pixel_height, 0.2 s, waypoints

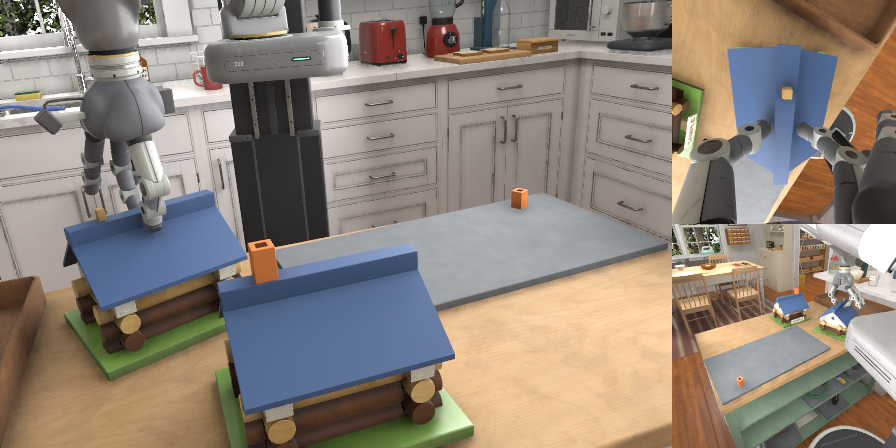R -280 242 726, -3 100 4, -62 -5 78, 34, tips 0 -30 175, 30 120 161, 0 28 178, -30 118 163. Base. Camera 410, -3 36 93, 100 7 0

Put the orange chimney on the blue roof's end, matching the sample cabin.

R143195186500499500501t500499500i500505496m500500500r500506495 B500500500
